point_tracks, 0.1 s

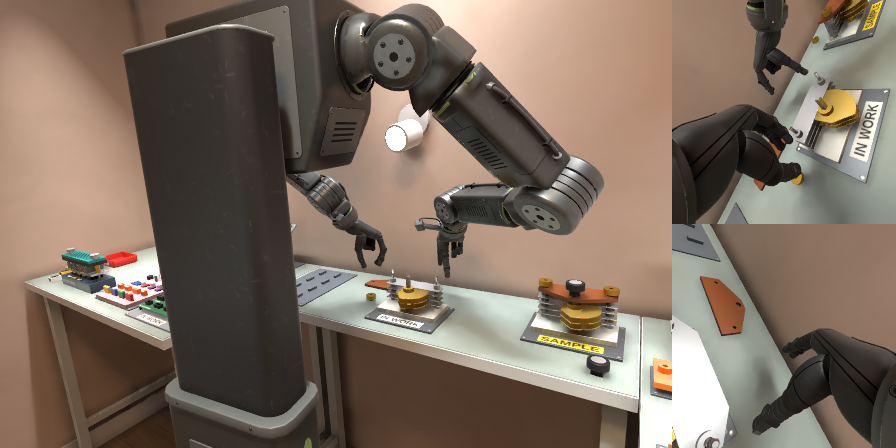R 273 108 1013, 7 98 20, 14 -20 97, 81, tips 13 -10 104, 20 87 105, 5 89 105, -8 34 55, -17 33 50. L 86 95 998, 8 97 21, -94 15 -32, 24, tips 12 -22 105, 20 -59 106, 5 -59 105, -8 -34 51, -18 -34 46. Base. Camera 425, -8 -98 -20
0: (443.2, 219.3, 0.989)
1: (446.6, 272.8, 0.964)
2: (441.8, 260.4, 1.062)
3: (0.013, -0.010, 0.104)
4: (0.020, 0.087, 0.105)
5: (0.005, 0.089, 0.105)
6: (-0.008, 0.034, 0.055)
7: (-0.017, 0.033, 0.050)
10: (366.6, 213.7, 0.973)
11: (361.5, 263.0, 0.991)
12: (377.8, 259.8, 1.005)
13: (0.012, -0.022, 0.105)
14: (0.020, -0.059, 0.106)
15: (0.005, -0.059, 0.105)
16: (-0.008, -0.034, 0.051)
17: (-0.018, -0.034, 0.046)
base: (0.000, 0.000, 0.000)

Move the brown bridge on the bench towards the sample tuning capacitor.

0: (419.4, 218.5, 1.058)
1: (416.8, 268.4, 1.037)
2: (424.5, 256.9, 1.127)
3: (0.013, -0.009, 0.104)
4: (0.020, 0.089, 0.104)
6: (-0.008, 0.033, 0.055)
10: (340.4, 223.8, 0.967)
11: (328.8, 273.3, 0.987)
12: (358.9, 270.0, 0.995)
13: (0.012, -0.004, 0.105)
14: (0.020, -0.075, 0.106)
15: (0.005, -0.076, 0.105)
16: (-0.008, -0.034, 0.053)
17: (-0.018, -0.034, 0.048)
